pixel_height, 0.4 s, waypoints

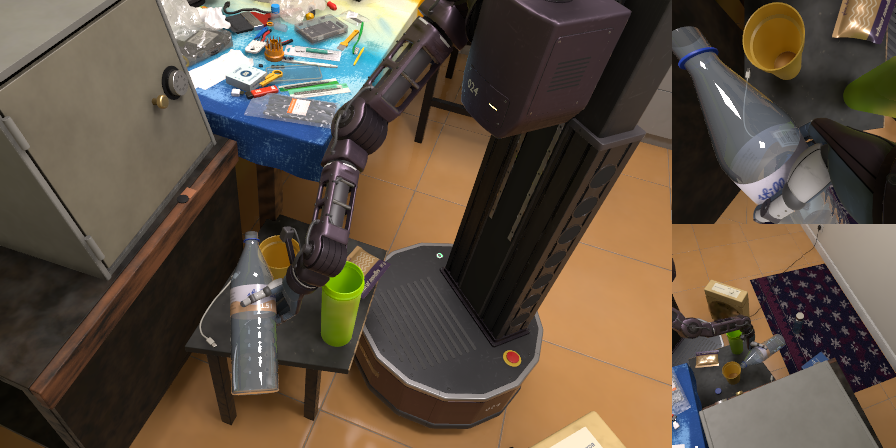R -102 881 584, -86 39 -33, 27 89 36, 78, tips 12 -7 103, 17 86 105, 4 82 105, -11 83 103, -23 80 90. Camera 1041, 5 73 68, 100 -6 0

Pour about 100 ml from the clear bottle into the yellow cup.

R255310152486529500485t502505501i500495501m500493500r500498500l500500500
